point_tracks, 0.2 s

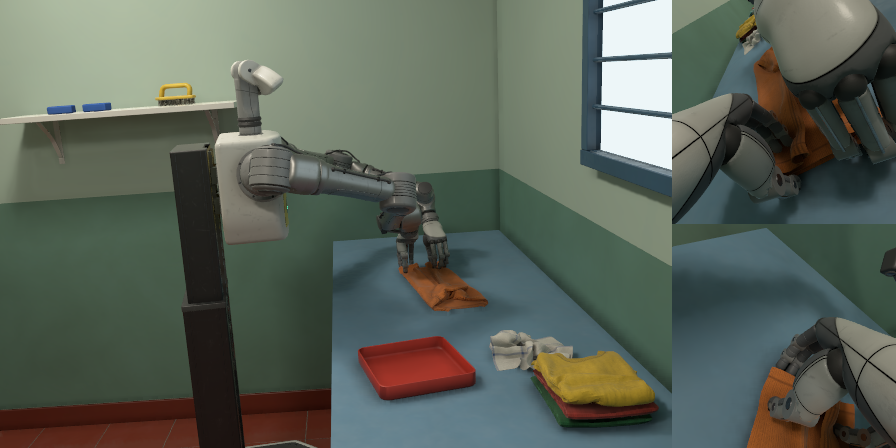R 236 150 2282, 7 98 20, 1 -20 98, 36, tips 15 26 134, 25 78 135, 7 78 135, -12 76 132. L 342 139 2298, 8 98 16, -21 -14 97, 39, tips 14 -23 134, 25 -78 135, 6 -78 135, -11 -78 131. Base. Camera 1482, -7 -97 -22
0: (401.4, 232.7, 2.258)
1: (404.0, 268.6, 2.255)
2: (402.5, 264.3, 2.310)
3: (0.015, 0.026, 0.134)
4: (0.025, 0.078, 0.135)
5: (0.007, 0.078, 0.135)
6: (-0.012, 0.076, 0.132)
10: (431.1, 229.0, 2.278)
11: (430.2, 261.1, 2.326)
12: (436.1, 264.5, 2.269)
13: (0.014, -0.023, 0.134)
14: (0.025, -0.078, 0.135)
15: (0.006, -0.078, 0.135)
16: (-0.011, -0.078, 0.131)
base: (0.000, 0.000, 0.000)

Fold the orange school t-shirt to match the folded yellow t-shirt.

0: (401.4, 233.2, 2.256)
1: (403.9, 269.0, 2.255)
2: (402.5, 265.1, 2.305)
3: (0.015, 0.028, 0.134)
4: (0.025, 0.075, 0.135)
5: (0.007, 0.074, 0.135)
6: (-0.012, 0.074, 0.132)
10: (431.3, 229.8, 2.276)
11: (430.9, 262.2, 2.319)
12: (435.7, 265.0, 2.274)
13: (0.015, -0.034, 0.132)
14: (0.024, -0.072, 0.134)
15: (0.006, -0.075, 0.134)
16: (-0.011, -0.073, 0.131)
